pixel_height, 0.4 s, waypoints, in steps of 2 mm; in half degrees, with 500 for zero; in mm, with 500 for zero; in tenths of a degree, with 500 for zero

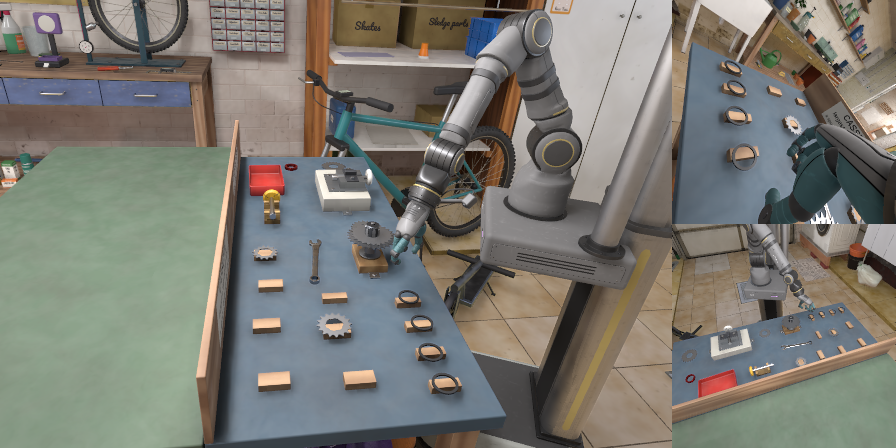R 169 498 766, 0 100 0, -69 0 -73, 29, tips 12 11 91, 13 68 92, 6 37 62. Base. Camera 1377, 3 48 87, 100 -6 0

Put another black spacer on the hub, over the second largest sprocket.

R409289416500487500501t499500500i500500500m500500500 B500500500
